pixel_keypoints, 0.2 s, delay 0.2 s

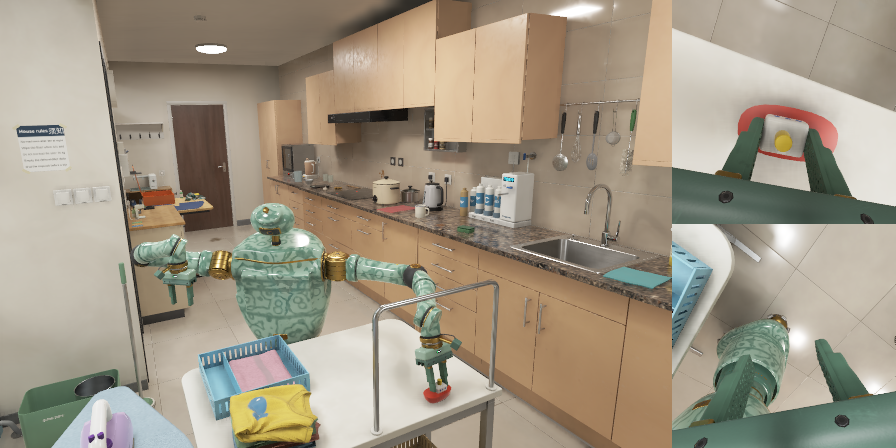R -565 285 1584, 3 97 23, -97 -3 25, 60. L 313 490 1313, 16 99 -1, -84 13 -53, 39. Base. Camera 824, -3 -97 -22

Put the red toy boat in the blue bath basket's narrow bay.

R343568500 L595677500595739502607731498
